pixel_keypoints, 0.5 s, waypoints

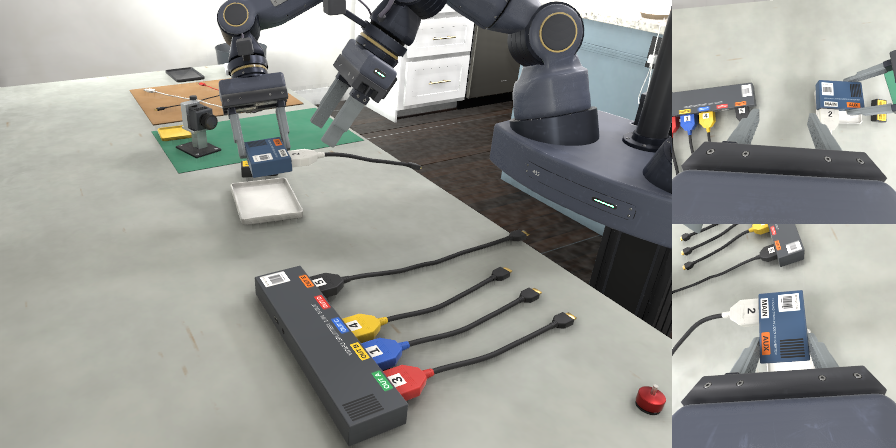R -123 -131 973, 21 97 -10, -96 19 -20, 65. L -15 -139 816, -55 78 30, -22 -48 85, 70. Camera 488, 1 -87 -49

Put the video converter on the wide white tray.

R414330570443420569408427573 L536246500
